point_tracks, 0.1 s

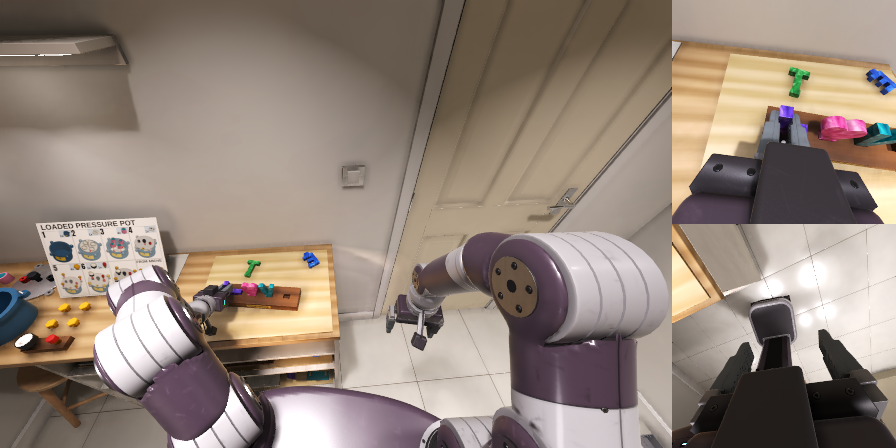R 191 273 631, 0 73 68, 99 8 -9, 94. L -401 235 884, 5 -15 99, 100 4 -4, 16. Base. Camera 1687, 0 -73 -68
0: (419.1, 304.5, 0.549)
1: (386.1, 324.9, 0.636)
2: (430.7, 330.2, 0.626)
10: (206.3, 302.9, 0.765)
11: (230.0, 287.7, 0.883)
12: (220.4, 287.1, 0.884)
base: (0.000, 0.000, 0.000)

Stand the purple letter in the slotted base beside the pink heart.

0: (419.2, 304.6, 0.549)
1: (386.1, 324.9, 0.636)
2: (430.6, 330.2, 0.626)
10: (206.0, 302.6, 0.765)
11: (235.1, 288.0, 0.882)
12: (215.0, 286.9, 0.886)
